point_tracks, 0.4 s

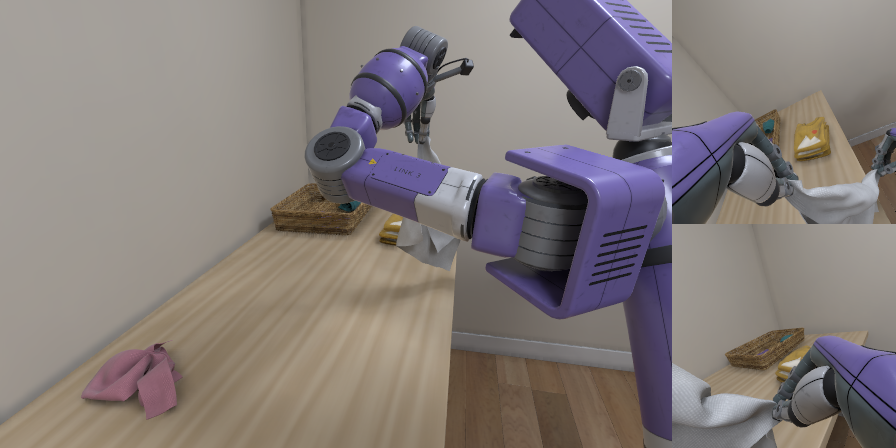R 346 -15 1134, -77 54 34, 1 -53 85, 0, tips 15 42 125, 19 55 127, 4 50 126, -12 47 122. L 194 -193 994, 9 88 46, -3 47 -88, 0, tips 12 -43 124, 22 -48 125, 4 -49 126, -13 -47 122. Base. Camera 1333, -3 -95 -30
0: (514.0, 190.4, 1.093)
1: (472.1, 219.0, 1.126)
2: (470.2, 215.0, 1.143)
3: (0.015, 0.042, 0.125)
4: (0.019, 0.055, 0.127)
5: (0.004, 0.050, 0.126)
6: (-0.012, 0.047, 0.122)
10: (422.2, 80.6, 0.939)
11: (422.6, 137.4, 0.985)
12: (421.4, 134.8, 1.003)
13: (0.012, -0.043, 0.124)
14: (0.022, -0.048, 0.125)
15: (0.004, -0.049, 0.126)
16: (-0.013, -0.047, 0.122)
base: (0.000, 0.000, 0.000)

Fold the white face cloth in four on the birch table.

0: (514.0, 190.3, 1.093)
1: (473.4, 221.7, 1.115)
2: (468.9, 212.4, 1.154)
3: (0.015, 0.025, 0.124)
4: (0.021, 0.069, 0.125)
5: (0.004, 0.068, 0.125)
6: (-0.012, 0.064, 0.121)
10: (422.3, 80.6, 0.939)
11: (422.6, 137.4, 0.985)
12: (421.4, 134.8, 1.003)
13: (0.018, -0.064, 0.115)
14: (0.019, -0.034, 0.119)
15: (0.005, -0.042, 0.122)
